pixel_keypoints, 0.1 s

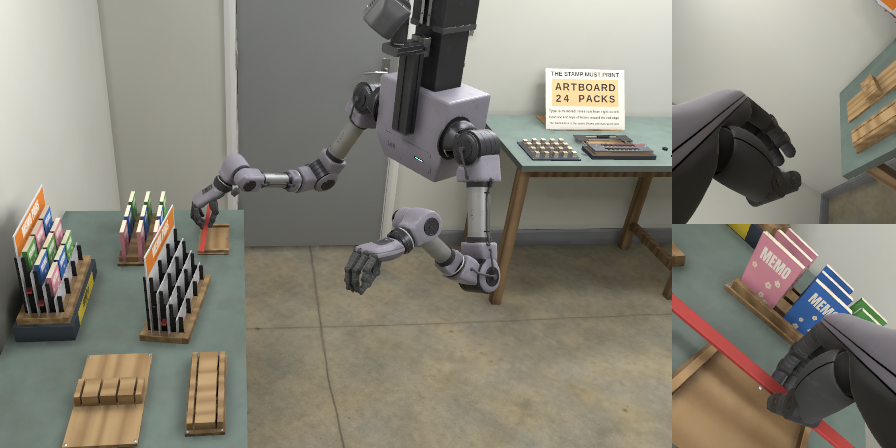R -431 0 2217, -6 87 50, -97 6 -22, 10, tips 15 33 125, 21 59 126, 5 57 125, -11 54 122, -30 54 110. L 48 146 1553, -36 93 -4, 78 33 54, 14, tips 15 -32 124, 22 -62 125, 5 -61 125, -12 -62 122, -31 -63 110. Base. Camera 1189, 6 -87 -50

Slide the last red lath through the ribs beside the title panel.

R363448485367496484361497485t501513496i499493497m500499500r500497499l500500500 L538520499526596501513588498t500500500i500499500m500500500r500500500l500500500 B500500500
